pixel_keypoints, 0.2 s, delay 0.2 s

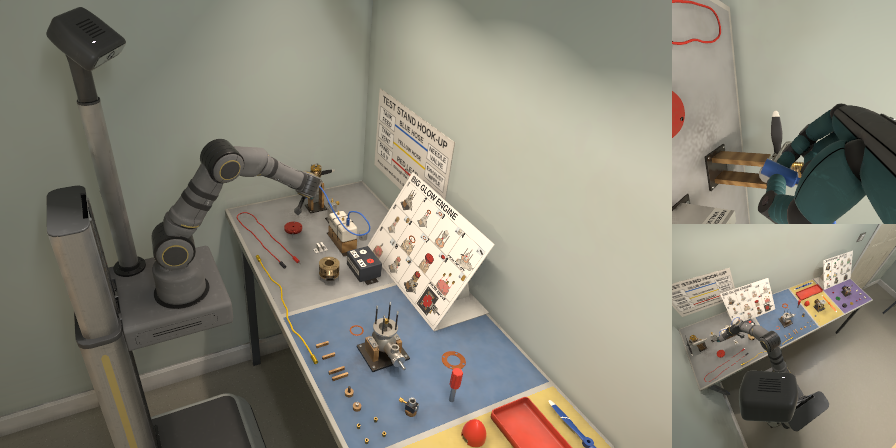R -94 -97 1789, 36 35 87, -67 -55 50, 1, tips 15 27 90, 16 44 92, 5 38 53. Base. Camera 1108, 2 -82 -57

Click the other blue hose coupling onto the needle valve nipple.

R459436515481444515479442512t504524484i506478480m500500500 B500500500
